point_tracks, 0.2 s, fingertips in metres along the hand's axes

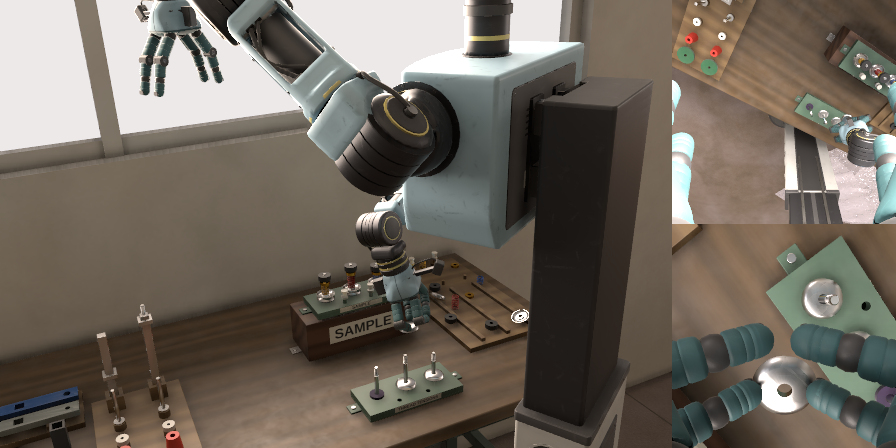R 167 203 1264, 39 88 28, -21 38 -90, 7, tips 19 -12 107, 19 11 106, -19 20 109, -19 -20 109. L -264 -246 1101, 5 93 37, 59 -33 73, 112, tips 19 66 131, 19 -66 131, -19 -66 131, -19 66 131. Base. Camera 777, -5 -93 -37
0: (397.4, 273.8, 1.230)
1: (420.1, 322.0, 1.276)
2: (418.9, 329.3, 1.251)
3 thumb: (0.019, -0.012, 0.107)
4 index: (0.019, 0.011, 0.106)
5 middle: (-0.019, 0.020, 0.109)
6 ring: (-0.019, -0.020, 0.109)
10: (171.2, 7.1, 1.057)
11: (209.8, 74.3, 1.150)
12: (150.8, 87.0, 1.053)
13 thumb: (0.019, 0.066, 0.131)
14 index: (0.019, -0.066, 0.131)
15 middle: (-0.019, -0.066, 0.131)
16 ring: (-0.019, 0.066, 0.131)
base: (0.000, 0.000, 0.000)

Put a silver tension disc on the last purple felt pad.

0: (376.7, 290.2, 1.173)
1: (400.5, 339.7, 1.221)
2: (399.8, 347.4, 1.197)
3 thumb: (0.019, -0.013, 0.107)
5 middle: (-0.019, 0.012, 0.105)
6 ring: (-0.019, -0.012, 0.105)
10: (171.1, 7.1, 1.056)
11: (209.7, 74.3, 1.149)
12: (150.6, 87.0, 1.053)
